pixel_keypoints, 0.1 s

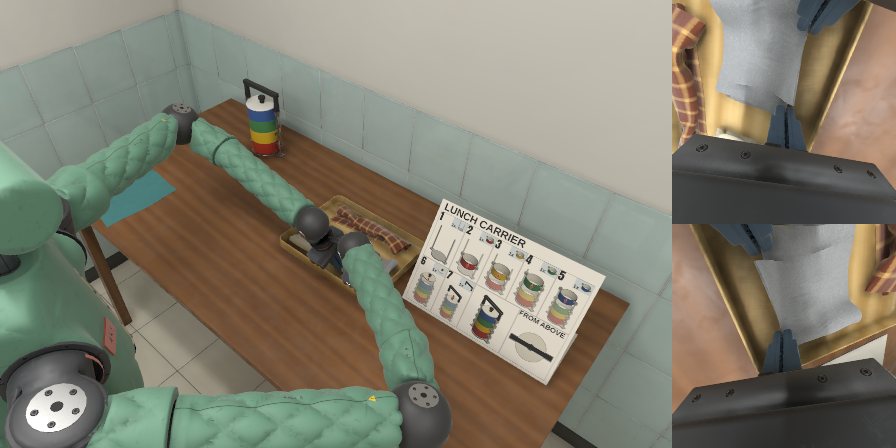R 86 166 1479, 19 50 84, 63 -72 28, 2. L 7 117 1531, 33 56 76, -61 74 -29, 2. Base. Camera 1931, -1 -74 -68

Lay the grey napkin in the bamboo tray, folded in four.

R523559500525594498534580501 L487526500497566499505552502 B500500500
